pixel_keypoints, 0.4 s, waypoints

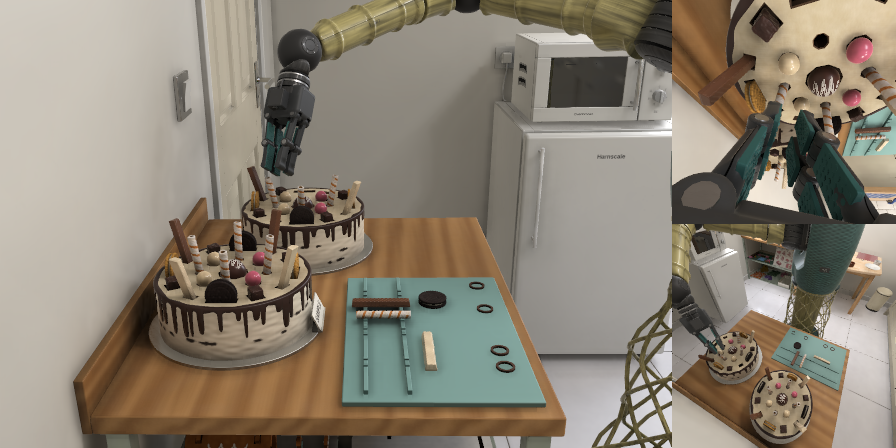R -108 -115 1291, -16 96 -23, 87 3 -49, 18. Base. Camera 512, -2 -94 -35

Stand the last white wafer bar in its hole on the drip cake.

R474310446451400435478397432 B500500500
